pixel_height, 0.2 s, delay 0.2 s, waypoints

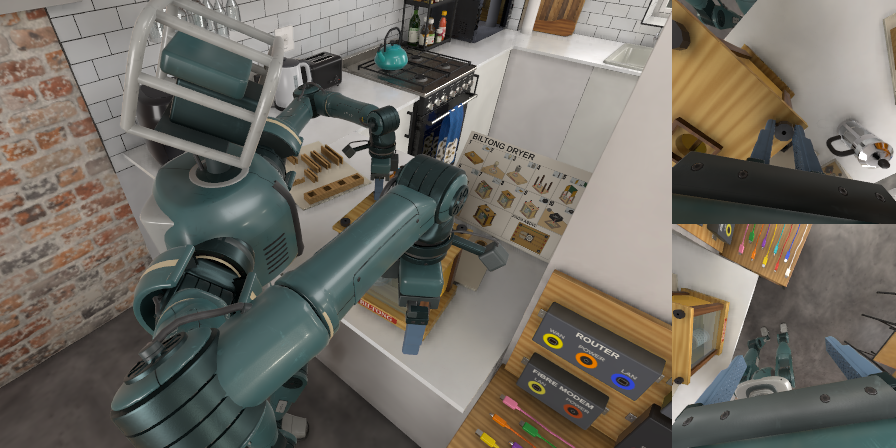R 102 461 355, 0 100 0, -10 0 -100, 110. L 112 644 889, 0 100 -1, 10 1 99, 25. Base. Camera 899, 0 65 76, 100 0 0

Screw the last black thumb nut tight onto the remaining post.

R408308439 L377191256500598500493 B500500500
